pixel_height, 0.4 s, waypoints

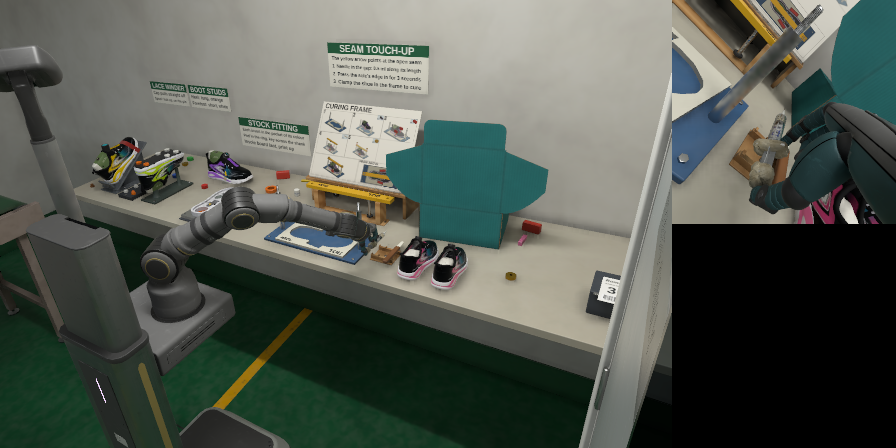R 53 848 1378, 14 97 22, 54 -26 80, 33, tips 13 7 104, 13 68 105, 6 36 60. Base. Camera 922, -3 48 87, 100 7 0

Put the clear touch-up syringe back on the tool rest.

R370248062501500500497t500503500i500498500m500500500 B500499500
